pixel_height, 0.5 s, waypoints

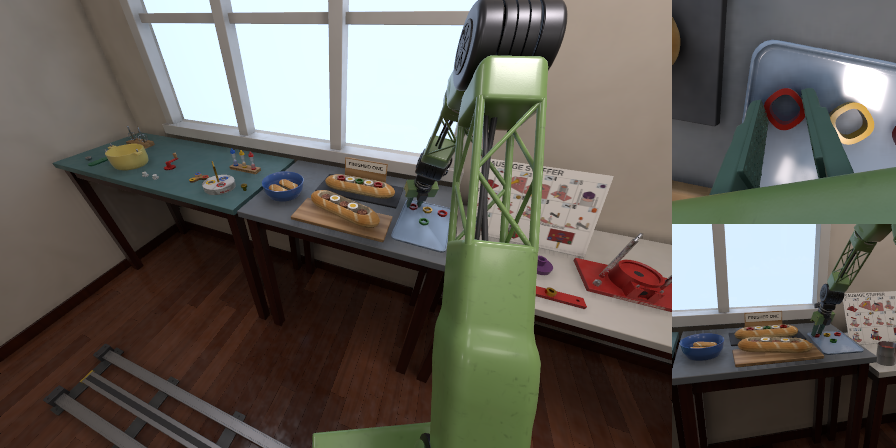R 318 608 894, -1 93 37, 100 0 1, 33. Base. Camera 620, 0 62 79, 100 0 0

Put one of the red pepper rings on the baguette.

R413202023500497500496 B500500500
